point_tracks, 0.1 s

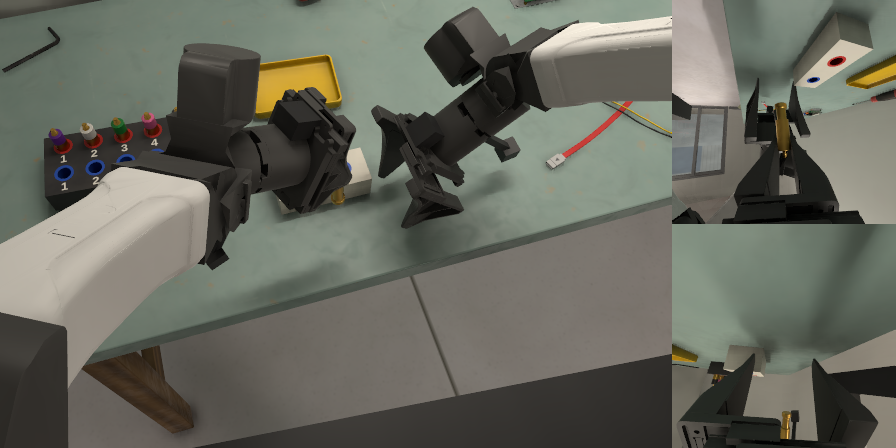R 79 -34 747, -70 53 48, 33 83 -44, 75. L 2 -51 628, 68 -21 70, -62 -68 40, 15. Camera 668, 2 -47 -88
0: (475.2, 138.7, 0.690)
1: (383.6, 165.7, 0.768)
2: (412.1, 227.3, 0.727)
10: (247.0, 194.6, 0.545)
11: (326.3, 163.9, 0.635)
12: (346.8, 185.2, 0.621)

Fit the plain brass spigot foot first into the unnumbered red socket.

0: (467.4, 129.6, 0.699)
1: (377.8, 157.7, 0.777)
2: (405.7, 217.9, 0.735)
10: (224.9, 183.4, 0.535)
11: (317.6, 157.3, 0.618)
12: (331.2, 173.2, 0.607)
